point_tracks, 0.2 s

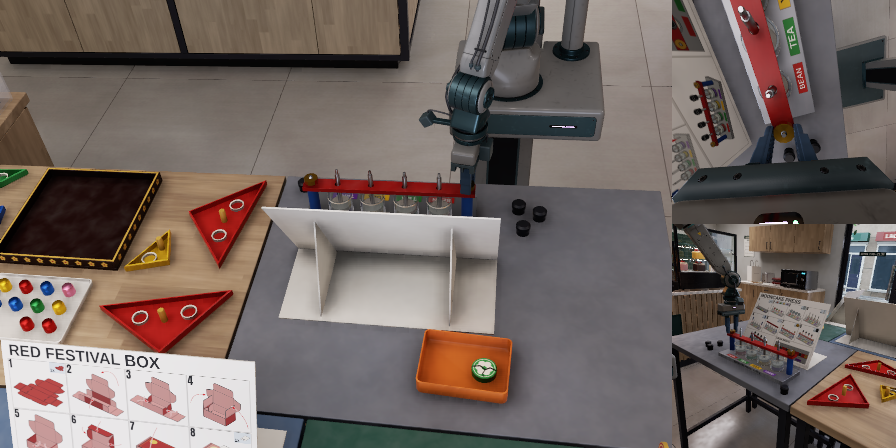R 272 -84 1611, 10 72 69, 34 -68 65, 27. Base. Camera 1202, -10 -71 -69
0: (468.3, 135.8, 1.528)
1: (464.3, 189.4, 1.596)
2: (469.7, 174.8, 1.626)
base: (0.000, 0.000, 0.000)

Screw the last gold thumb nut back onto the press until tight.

0: (468.0, 135.5, 1.529)
1: (466.3, 184.9, 1.605)
2: (467.4, 178.6, 1.619)
